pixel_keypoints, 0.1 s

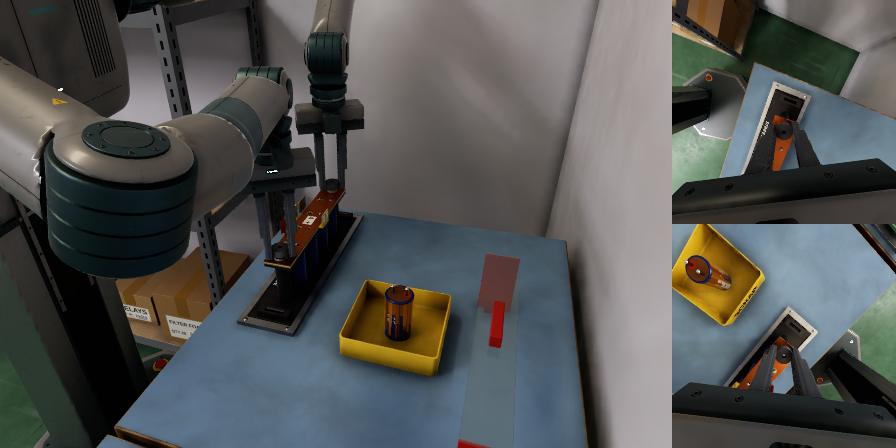R -93 41 790, 3 86 52, -98 13 -16, 27. L -9 -87 996, 3 86 52, 98 -12 13, 29. Base. Camera 557, -3 -86 -52

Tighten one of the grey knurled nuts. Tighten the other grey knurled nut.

R435439500449535497437537503 L493354499500436497490437501 B500500500
